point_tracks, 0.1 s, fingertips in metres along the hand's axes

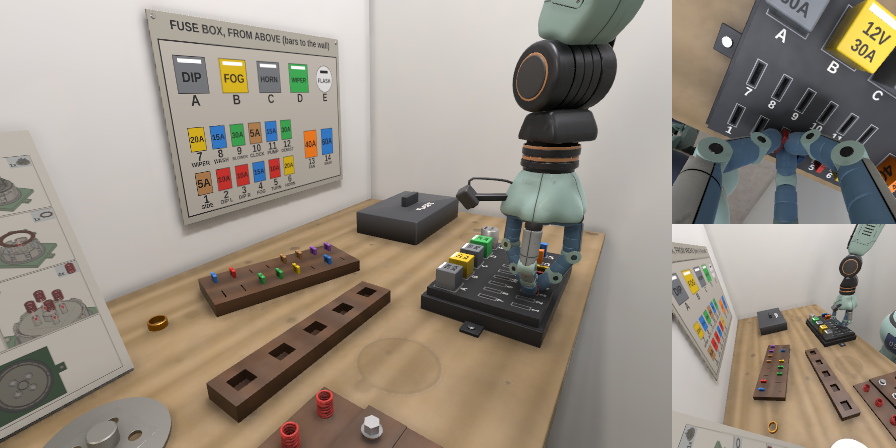R 258 76 482, 4 95 31, 63 -27 73, 2, tips 0 -11 146, 6 6 144, -5 6 145. Base. Camera 282, -4 -95 -31
0: (543.6, 191.7, 0.444)
1: (528.9, 283.9, 0.474)
2: (532.8, 277.6, 0.490)
3 thumb: (0.000, -0.011, 0.146)
4 index: (0.006, 0.006, 0.144)
5 middle: (-0.005, 0.006, 0.145)
base: (0.000, 0.000, 0.000)

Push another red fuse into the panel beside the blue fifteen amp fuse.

0: (543.5, 191.7, 0.444)
1: (528.4, 284.7, 0.472)
2: (533.3, 276.8, 0.492)
3 thumb: (0.000, -0.014, 0.146)
4 index: (0.009, 0.008, 0.144)
5 middle: (-0.008, 0.008, 0.145)
